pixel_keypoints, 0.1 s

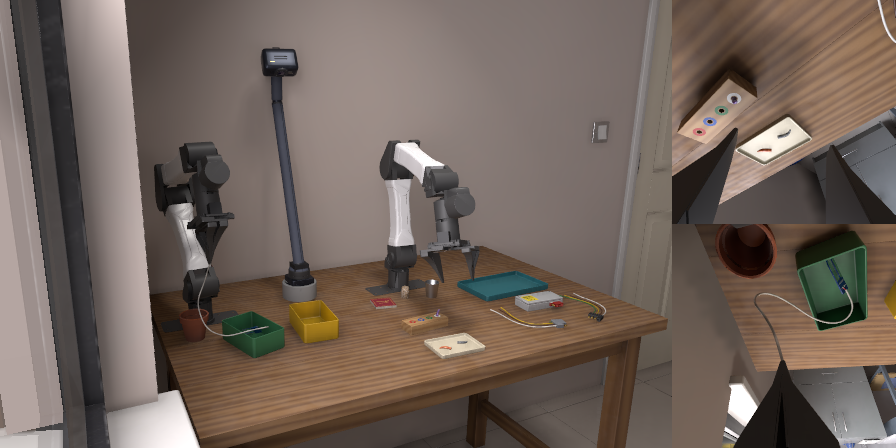R -297 83 1321, 17 97 -19, 85 -5 52, 0. L 311 136 1442, 8 99 -12, 89 -13 -44, 75. Camera 608, 0 -97 -24

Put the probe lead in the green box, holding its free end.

R367483501369557504377556504 L615509500
